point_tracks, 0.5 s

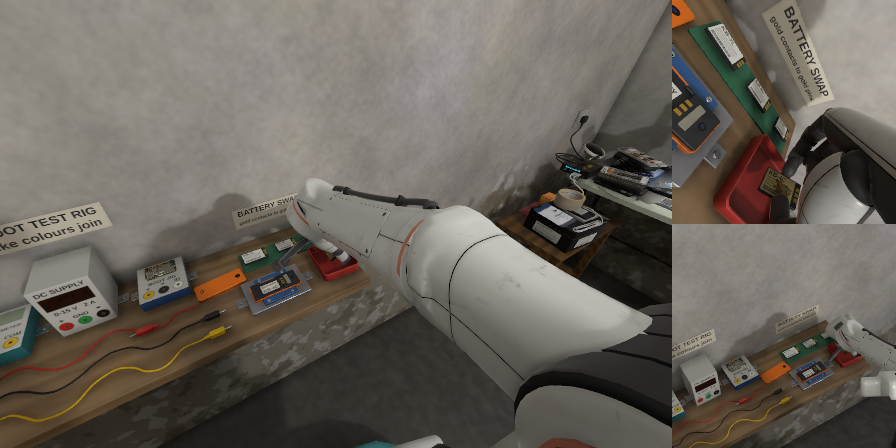R 2 63 747, 42 56 72, -46 -55 70, 15, tips 24 41 155, 25 89 157, 9 64 89, -15 61 80, -31 59 72. Camera 548, 0 -79 -61
0: (313.3, 220.9, 0.661)
1: (338.9, 252.2, 0.735)
2: (332.4, 243.8, 0.759)
3: (0.024, 0.041, 0.155)
4: (0.025, 0.089, 0.157)
5: (0.009, 0.064, 0.089)
6: (-0.015, 0.061, 0.080)
7: (-0.031, 0.059, 0.072)

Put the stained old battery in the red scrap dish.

0: (313.6, 221.8, 0.663)
1: (338.4, 250.4, 0.743)
2: (334.7, 245.5, 0.757)
3: (0.024, 0.047, 0.152)
4: (0.026, 0.082, 0.155)
6: (-0.015, 0.062, 0.079)
